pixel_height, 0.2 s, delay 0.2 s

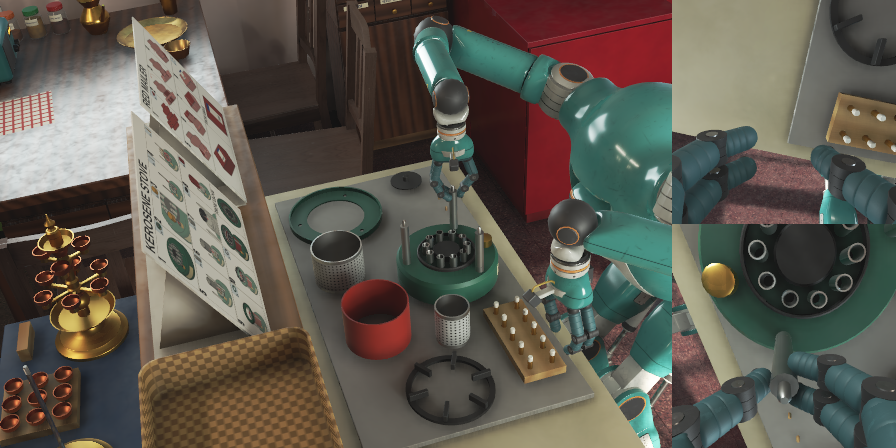R 141 1075 1519, -1 100 0, -100 -1 0, 8, tips 0 -15 146, 12 11 146, -12 8 146. L 273 1031 1019, 1 100 0, -39 0 92, 35, tips 0 27 145, 12 -26 146, -12 -26 147. Base. Camera 1245, -6 60 80, 99 11 0

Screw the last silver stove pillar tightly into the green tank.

R452191171499604501492t500510496i500491496m500498499 L564334214500500500499t500500500i500500500m500500500 B500500500
